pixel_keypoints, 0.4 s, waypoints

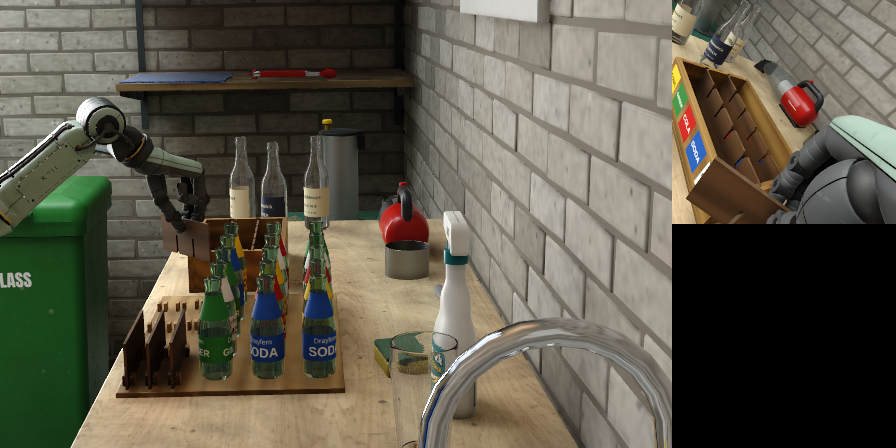R -283 -3 1946, 17 94 30, 75 -32 58, 0, tips 19 48 148, 30 66 150, 8 66 149, -13 52 67. Base. Camera 1466, -1 -98 -22

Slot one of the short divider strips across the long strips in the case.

R340389525348481527354475528t503522491i498491496m499490495r500500500 B500500500
